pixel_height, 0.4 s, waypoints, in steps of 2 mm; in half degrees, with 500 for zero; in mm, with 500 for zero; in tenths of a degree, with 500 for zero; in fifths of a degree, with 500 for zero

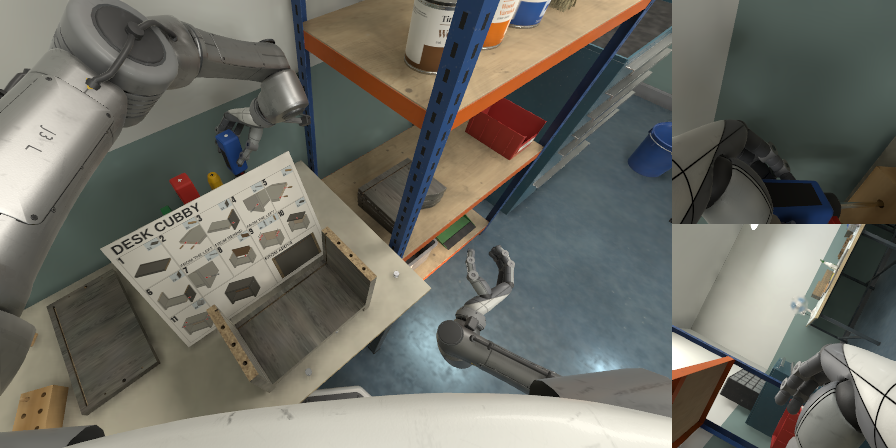R 360 664 360, -9 -21 97, 100 -1 9, 46, tips 14 20 134, 25 82 135, 6 82 135, -12 83 132. L -255 552 582, -46 81 -36, 64 2 -77, 35, tips 14 -22 133, 25 -73 136, 6 -73 136, -11 -73 131. Base. Head -5 56. Camera 1570, 0 83 56, 100 0 0

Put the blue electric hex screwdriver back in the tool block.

R484252453500500500501t500499500i500500500m500500500r500500500 L238163492500500500485t512440468i496536483m500519492r500509498
